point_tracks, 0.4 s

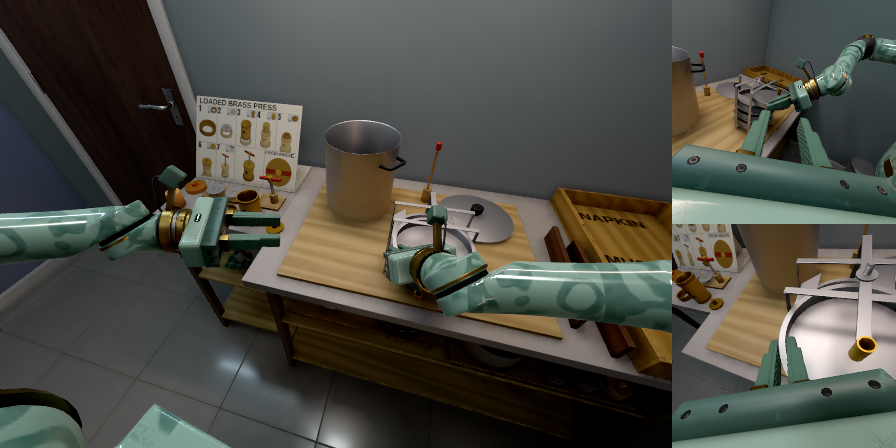R 126 56 551, -17 -11 98, 97 -16 16, 9. L -102 10 430, 98 1 20, 15 67 -73, 36. Base. Camera 1412, 0 -73 -68
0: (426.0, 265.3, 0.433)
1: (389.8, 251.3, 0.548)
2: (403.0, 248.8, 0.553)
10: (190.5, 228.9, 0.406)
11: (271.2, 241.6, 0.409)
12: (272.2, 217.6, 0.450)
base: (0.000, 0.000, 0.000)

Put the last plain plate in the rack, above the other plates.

0: (425.7, 259.9, 0.444)
1: (392.4, 246.8, 0.560)
2: (401.5, 245.1, 0.563)
10: (190.4, 228.9, 0.406)
11: (271.2, 241.6, 0.409)
12: (272.1, 217.6, 0.450)
